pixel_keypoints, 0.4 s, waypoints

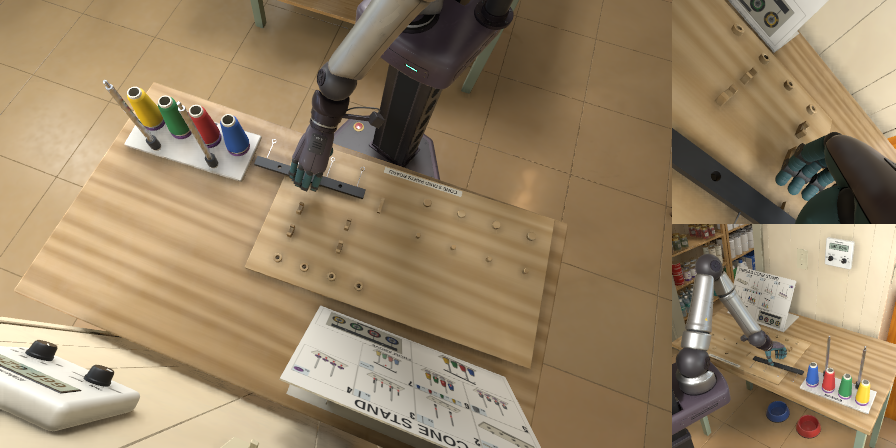R -49 -116 915, -15 29 94, -30 90 -33, 42, tips 15 18 124, 21 75 125, 4 75 125, -13 76 122, -28 78 109. Base. Camera 871, 2 -34 -94

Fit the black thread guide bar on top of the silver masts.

R484399526482420520476445525t500507500i500493500m500491500r500491500l500491500 B500500500
